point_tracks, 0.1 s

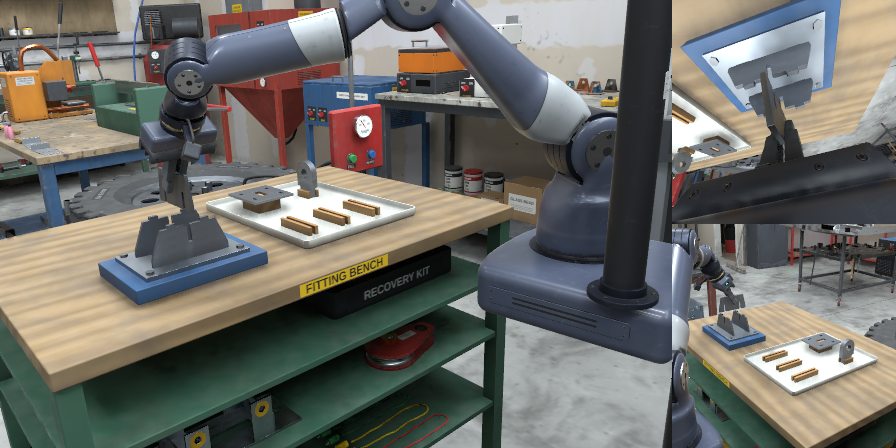R -276 -68 1024, -29 70 65, -77 24 -59, 6. Base. Camera 393, -5 -95 -31
0: (179.8, 125.2, 0.945)
1: (178.4, 181.0, 1.031)
2: (164.2, 184.1, 1.016)
base: (0.000, 0.000, 0.000)

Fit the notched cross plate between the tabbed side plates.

0: (180.4, 130.6, 0.948)
1: (177.1, 186.1, 1.032)
2: (166.1, 188.5, 1.020)
